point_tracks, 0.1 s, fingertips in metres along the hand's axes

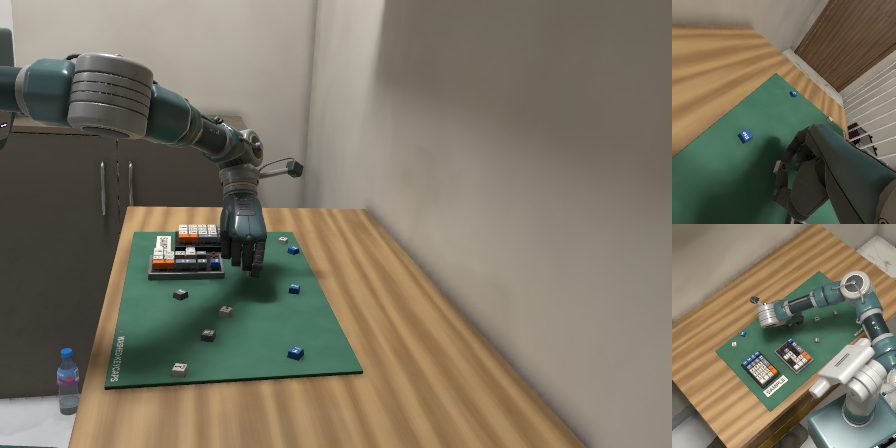R -148 88 1056, -8 94 32, 26 33 -91, 4, tips 18 32 107, 18 60 108, 6 44 68, -10 40 60, -21 40 55. Base. Camera 463, 9 -94 -32
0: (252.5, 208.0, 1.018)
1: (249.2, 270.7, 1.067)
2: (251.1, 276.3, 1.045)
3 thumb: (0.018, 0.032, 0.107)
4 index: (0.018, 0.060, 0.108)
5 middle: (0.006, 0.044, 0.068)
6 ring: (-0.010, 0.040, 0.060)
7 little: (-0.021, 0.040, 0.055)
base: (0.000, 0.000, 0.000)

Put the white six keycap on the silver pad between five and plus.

0: (236.7, 202.1, 1.023)
1: (232.4, 265.3, 1.069)
2: (237.3, 269.5, 1.054)
3 thumb: (0.018, 0.036, 0.104)
4 index: (0.019, 0.056, 0.106)
5 middle: (0.006, 0.044, 0.065)
6 ring: (-0.010, 0.041, 0.058)
7 little: (-0.020, 0.040, 0.053)
